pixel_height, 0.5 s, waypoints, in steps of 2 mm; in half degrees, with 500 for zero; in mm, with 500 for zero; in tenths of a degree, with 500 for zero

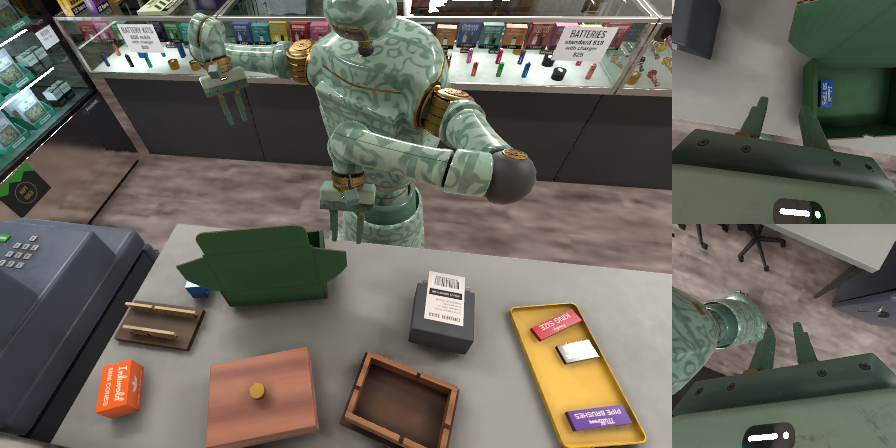R -307 551 833, 14 94 -31, -90 0 -43, 26. L -15 629 472, -6 92 -38, -98 0 17, 44. Base. Camera 1601, -5 78 63, 100 6 0

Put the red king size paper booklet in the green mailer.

R236117525500500500500 L428258488501555501500 B500500500
